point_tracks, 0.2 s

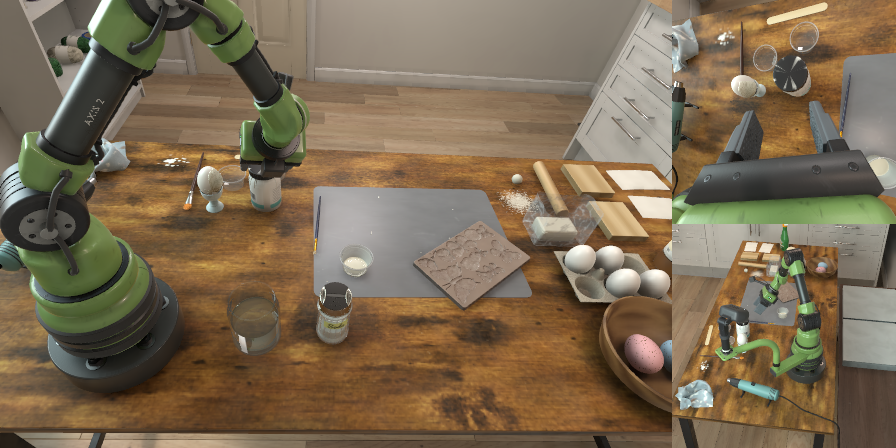R -122 -111 688, -32 15 94, 95 0 32, 59. Camera 584, 6 -71 -71
0: (276.5, 133.2, 0.575)
1: (240.6, 157.1, 0.675)
2: (286.7, 159.5, 0.700)

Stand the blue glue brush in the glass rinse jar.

0: (290.7, 125.8, 0.607)
1: (260.6, 161.8, 0.708)
2: (304.7, 166.1, 0.725)
